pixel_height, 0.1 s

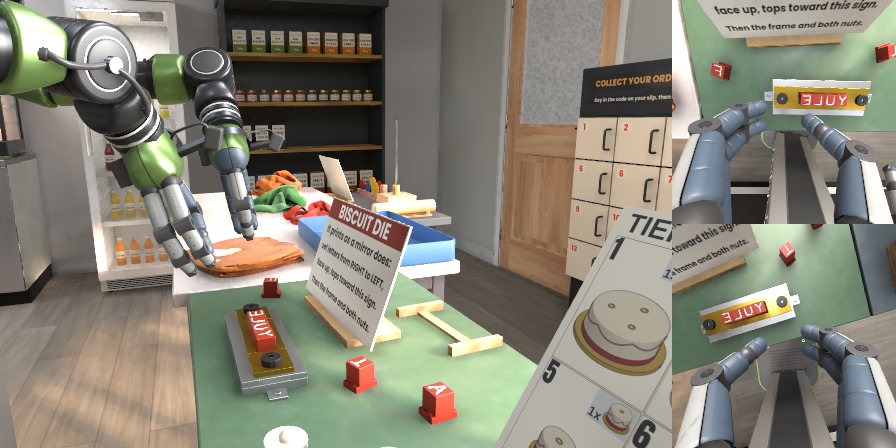R -162 152 564, 36 93 3, 10 -1 -100, 37, tips 0 -28 145, 12 27 147, -12 27 147. L -140 160 743, 17 99 4, 24 0 -97, 38, tips 0 28 145, 12 -27 146, -12 -27 147. Base. Camera 328, 0 21 98, 100 2 0

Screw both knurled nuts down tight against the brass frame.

R216268153498482510485t500504499i500496499m500496499 L248258114496483511488t500497500i500502500m500502500 B500500500
